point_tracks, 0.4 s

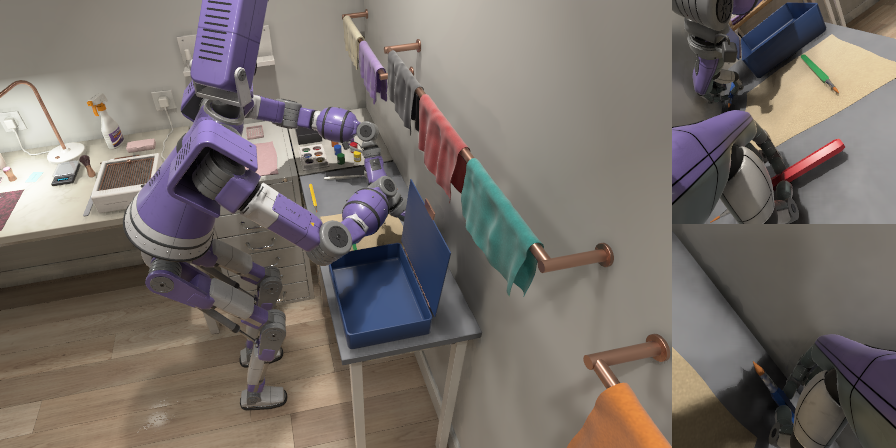R 264 70 1462, 15 96 24, 99 -16 2, 2, tips 17 33 106, 19 57 108, 6 44 66, -10 42 59. L 130 -98 1671, 6 75 66, -24 -63 74, 2, tips 17 -34 106, 19 -57 107, 6 -45 63, -10 -43 56. Base. Camera 1757, -6 -75 -65
0: (417.2, 207.8, 1.433)
1: (417.7, 246.3, 1.462)
2: (424.9, 245.2, 1.462)
3: (0.017, 0.033, 0.106)
4: (0.019, 0.057, 0.108)
5: (0.006, 0.044, 0.066)
6: (-0.010, 0.042, 0.059)
10: (371.9, 166.5, 1.593)
11: (371.3, 193.2, 1.679)
12: (373.2, 196.9, 1.663)
13: (0.017, -0.034, 0.106)
14: (0.019, -0.057, 0.107)
15: (0.006, -0.045, 0.063)
16: (-0.010, -0.043, 0.056)
base: (0.000, 0.000, 0.000)

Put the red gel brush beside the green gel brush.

0: (417.1, 207.0, 1.432)
1: (418.0, 245.6, 1.460)
2: (424.4, 244.6, 1.461)
3: (0.017, 0.034, 0.106)
4: (0.019, 0.054, 0.107)
5: (0.006, 0.044, 0.067)
6: (-0.010, 0.041, 0.060)
10: (367.5, 164.1, 1.569)
11: (366.6, 191.6, 1.655)
12: (369.4, 194.7, 1.641)
13: (0.018, -0.037, 0.104)
14: (0.019, -0.054, 0.106)
16: (-0.010, -0.043, 0.055)
